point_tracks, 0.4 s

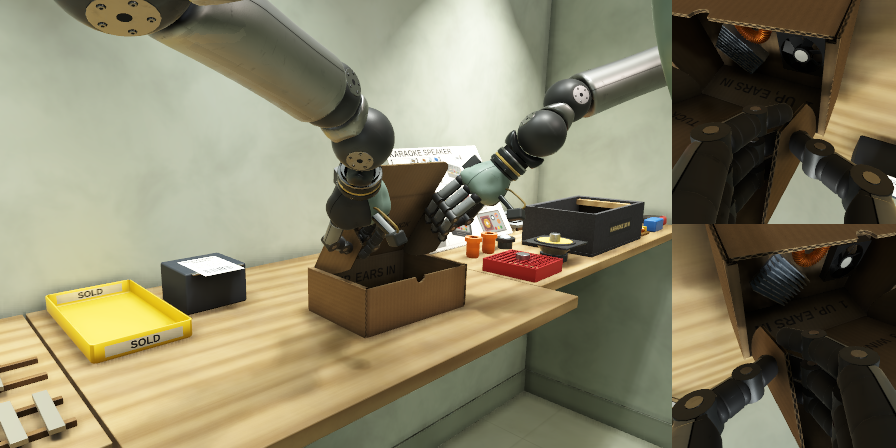R 190 4 925, -66 67 34, -62 -23 -75, 0, tips 0 -13 143, 23 4 145, 0 3 146, -23 3 146. L 29 29 804, -2 57 82, -84 43 -32, 0, tips 0 12 143, 23 -3 145, 0 -4 146, -23 -4 146. Base. Camera 321, 0 -98 -19
0: (488.9, 179.7, 0.884)
1: (441.0, 226.4, 0.932)
2: (436.0, 224.0, 0.917)
3: (0.000, -0.013, 0.143)
4: (0.023, 0.004, 0.145)
5: (0.000, 0.003, 0.146)
6: (-0.023, 0.003, 0.146)
10: (356.9, 195.3, 0.706)
11: (347.7, 244.3, 0.801)
12: (358.1, 238.7, 0.807)
13: (0.000, 0.012, 0.143)
14: (0.023, -0.003, 0.145)
15: (0.000, -0.004, 0.146)
16: (-0.023, -0.004, 0.146)
base: (0.000, 0.000, 0.000)

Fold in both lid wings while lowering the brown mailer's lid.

0: (504.8, 217.2, 0.869)
1: (446.7, 249.1, 0.929)
2: (442.7, 248.2, 0.913)
3: (0.000, -0.005, 0.140)
4: (0.023, -0.001, 0.144)
5: (0.000, -0.004, 0.143)
6: (-0.023, -0.002, 0.143)
10: (371.8, 243.5, 0.687)
11: (352.1, 271.5, 0.795)
12: (363.5, 266.9, 0.800)
13: (0.000, 0.005, 0.140)
14: (0.023, -0.001, 0.143)
15: (0.000, 0.002, 0.144)
16: (-0.023, 0.003, 0.143)
